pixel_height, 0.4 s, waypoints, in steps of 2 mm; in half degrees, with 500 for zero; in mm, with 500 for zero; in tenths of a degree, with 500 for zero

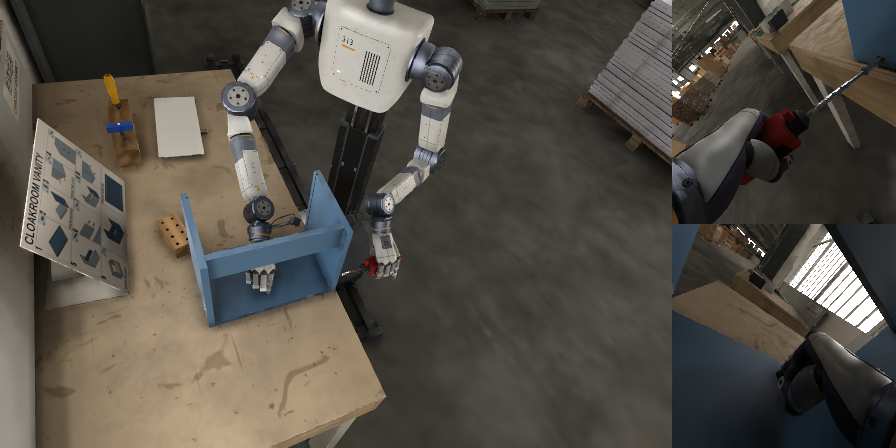R -26 1013 580, 8 88 -46, 14 -47 -87, 0, tips 21 44 80, 17 49 125, 6 43 74, -10 40 66, -22 39 60. L 307 1074 710, 1 99 -17, -33 16 93, 1, tips 15 -36 122, 21 -58 124, 5 -47 121, -12 -51 121, -27 -88 109. Base. Camera 1888, 13 76 63, 99 -16 0

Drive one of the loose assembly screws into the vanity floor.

R266293426504499500500t500500500i503485494m500500501r500500500l500500500 L373273408499501499499t504475489i499514496m500500500r500500500l500498499 B500500500
